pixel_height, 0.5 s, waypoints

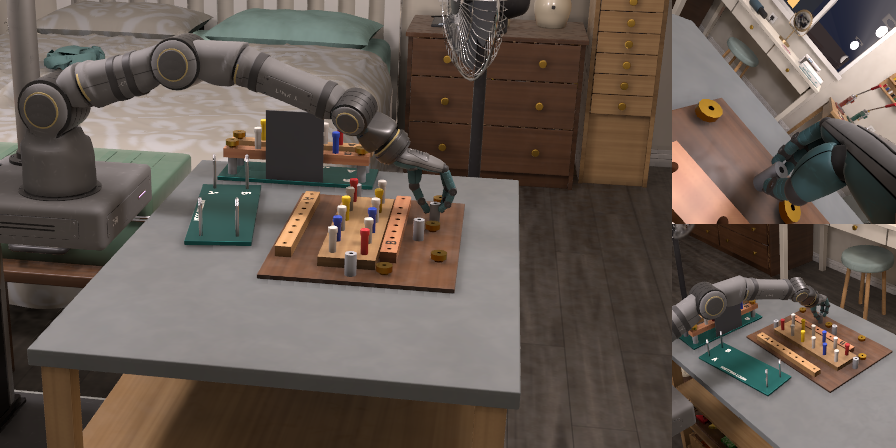R 181 623 1816, 19 98 -1, 98 -19 -5, 13, tips 12 26 105, 18 53 105, 3 51 105. Base. Camera 662, 1 34 94, 100 -2 0

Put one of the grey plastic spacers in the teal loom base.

R429181080500492500487t501509497i499494498m500496499 B500500500
